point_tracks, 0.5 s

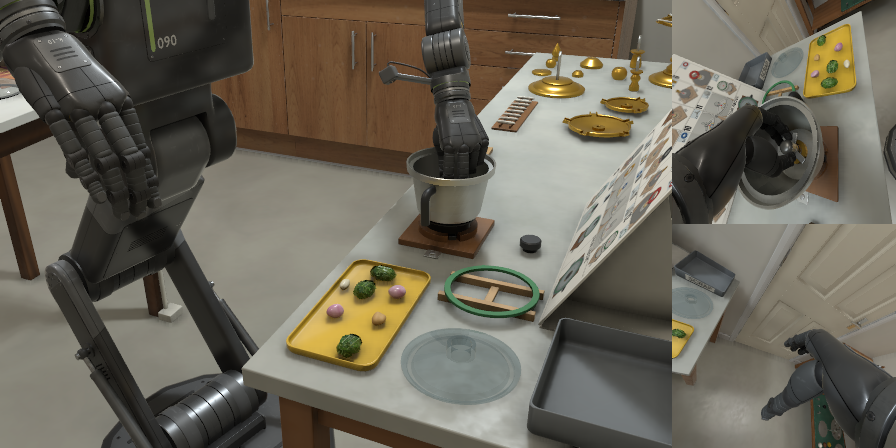R -211 -40 670, 3 89 46, 76 28 -59, 96, tips 15 -12 123, 21 106 124, 4 106 125, -13 107 122, -28 104 102. L 187 -63 1194, 2 89 46, -14 -45 88, 17, tips 16 -31 124, 24 -63 125, 5 -63 125, -10 -43 55, -22 -42 51. Base. Camera 584, -3 -89 -46
0: (83.8, 51.5, 0.615)
1: (73.7, 165.8, 0.704)
2: (145.1, 196.6, 0.636)
3: (0.015, -0.012, 0.123)
4: (0.021, 0.106, 0.124)
5: (0.004, 0.106, 0.125)
6: (-0.013, 0.107, 0.122)
7: (-0.028, 0.104, 0.102)
10: (451.7, 115.7, 1.139)
11: (444.7, 180.7, 1.210)
12: (450.8, 189.6, 1.178)
13: (0.016, -0.031, 0.124)
14: (0.024, -0.063, 0.125)
15: (0.005, -0.063, 0.125)
16: (-0.010, -0.043, 0.055)
17: (-0.022, -0.042, 0.051)
base: (0.000, 0.000, 0.000)

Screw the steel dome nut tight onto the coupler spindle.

0: (83.4, 51.9, 0.615)
1: (73.4, 166.1, 0.704)
2: (144.9, 196.9, 0.636)
10: (452.2, 115.6, 1.138)
11: (449.4, 182.4, 1.202)
12: (448.2, 187.8, 1.183)
13: (0.015, -0.041, 0.121)
14: (0.023, -0.058, 0.124)
15: (0.006, -0.057, 0.123)
16: (-0.010, -0.043, 0.056)
17: (-0.021, -0.041, 0.051)
